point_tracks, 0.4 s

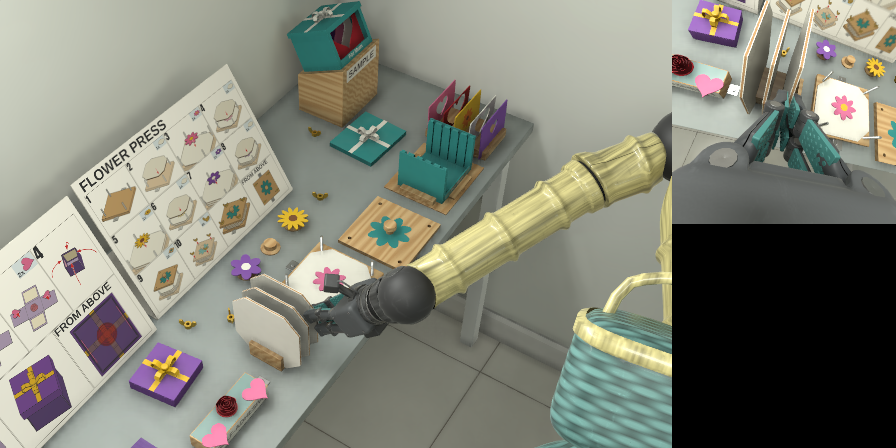R -25 161 1554, -57 24 79, 55 -60 58, 3. Base. Camera 2143, 0 -69 -72
0: (361.9, 306.5, 1.459)
1: (316.3, 322.7, 1.548)
2: (323.9, 313.8, 1.561)
base: (0.000, 0.000, 0.000)

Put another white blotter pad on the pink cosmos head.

0: (378.1, 268.7, 1.460)
1: (326.0, 293.4, 1.534)
2: (332.7, 287.8, 1.549)
